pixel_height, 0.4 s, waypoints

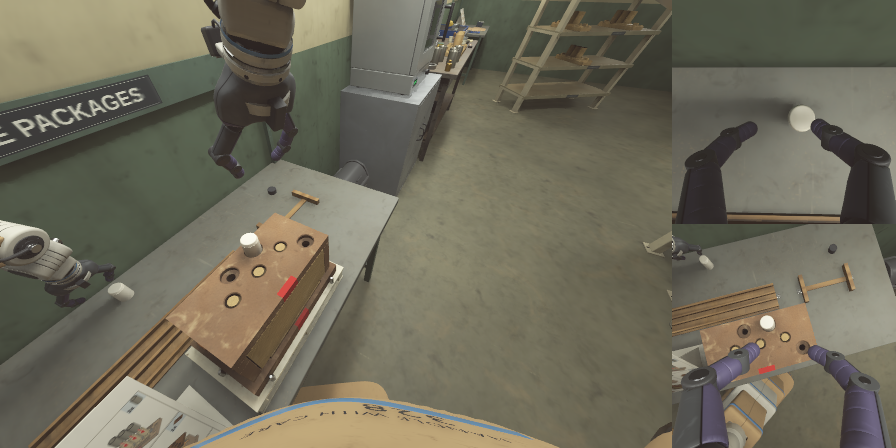R -119 188 305, -30 90 31, 72 0 70, 50, tips 0 -33 146, 0 33 147. L -669 582 290, -38 91 18, 44 0 90, 56, tips 0 36 146, 0 -36 147. Base. Camera 688, 0 74 68, 100 0 0

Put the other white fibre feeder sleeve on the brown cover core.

R258160500500500500501i500500500 L094287106500500500501t500500500i500500500 B493508476
